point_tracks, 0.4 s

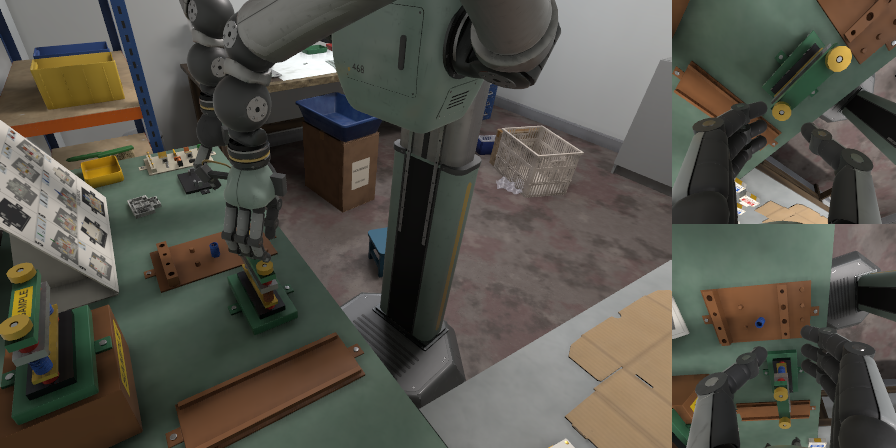R -227 -96 849, -1 81 58, 87 -28 40, 39, tips 0 -29 145, 23 28 147, 0 28 147, -23 28 147. L -125 28 676, 0 82 57, 35 -54 77, 39, tips 0 29 145, 23 -28 147, 0 -28 147, -23 -28 147. Base. Camera 600, 0 -81 -58
0: (218.9, 123.4, 0.779)
1: (214.1, 181.0, 0.837)
2: (241.3, 174.6, 0.860)
3: (0.000, -0.029, 0.145)
4: (0.023, 0.028, 0.147)
5: (0.000, 0.028, 0.147)
6: (-0.023, 0.028, 0.147)
10: (251.8, 176.2, 0.607)
11: (269.0, 229.7, 0.698)
12: (251.6, 249.7, 0.653)
13: (0.000, 0.029, 0.145)
14: (0.023, -0.028, 0.147)
15: (0.000, -0.028, 0.147)
16: (-0.023, -0.028, 0.147)
base: (0.000, 0.000, 0.000)

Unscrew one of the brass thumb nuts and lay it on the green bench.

0: (218.9, 123.3, 0.779)
1: (214.1, 180.9, 0.837)
2: (241.3, 174.4, 0.860)
4: (0.023, 0.027, 0.147)
5: (0.000, 0.027, 0.147)
6: (-0.023, 0.027, 0.147)
10: (254.4, 189.3, 0.620)
11: (272.5, 241.9, 0.708)
12: (249.9, 260.3, 0.665)
13: (0.000, 0.030, 0.145)
